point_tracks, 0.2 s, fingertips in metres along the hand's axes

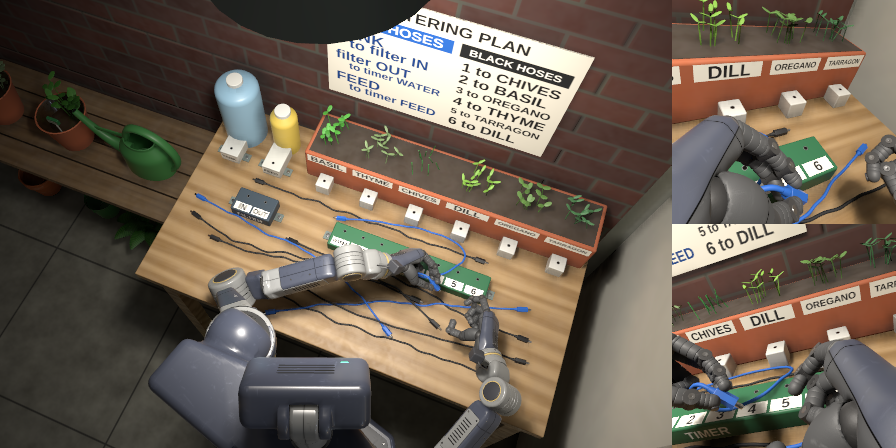R 286 205 1455, -59 -30 75, 63 -75 19, 26, tips 16 18 106, 16 75 108, 6 43 74, -10 40 66, -22 39 60. L 229 142 1477, 61 67 41, -56 74 -38, 3, tips 16 -39 124, 24 -58 125, 6 -56 125, -11 -43 56, -22 -42 51. Base. Camera 2372, -2 -42 -91
0: (495.6, 331.6, 1.365)
1: (450.1, 317.4, 1.451)
2: (461.6, 302.2, 1.460)
3 thumb: (0.016, 0.018, 0.106)
4 index: (0.016, 0.075, 0.108)
5 middle: (0.006, 0.043, 0.074)
6 ring: (-0.010, 0.040, 0.066)
7 little: (-0.022, 0.039, 0.060)
10: (401.8, 249.3, 1.428)
11: (427.9, 285.8, 1.472)
12: (432.7, 278.4, 1.481)
13 thumb: (0.016, -0.039, 0.124)
14 index: (0.024, -0.058, 0.125)
15 middle: (0.006, -0.056, 0.125)
16 ring: (-0.011, -0.043, 0.056)
17 little: (-0.022, -0.042, 0.051)
base: (0.000, 0.000, 0.000)

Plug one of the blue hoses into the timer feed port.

0: (488.9, 327.2, 1.371)
1: (443.6, 313.9, 1.456)
2: (454.3, 298.0, 1.464)
3 thumb: (0.016, 0.018, 0.107)
7 little: (-0.021, 0.039, 0.060)
10: (393.0, 240.8, 1.428)
11: (416.7, 275.0, 1.487)
12: (420.2, 268.4, 1.495)
13 thumb: (0.017, -0.053, 0.118)
14 index: (0.022, -0.051, 0.123)
15 middle: (0.006, -0.049, 0.121)
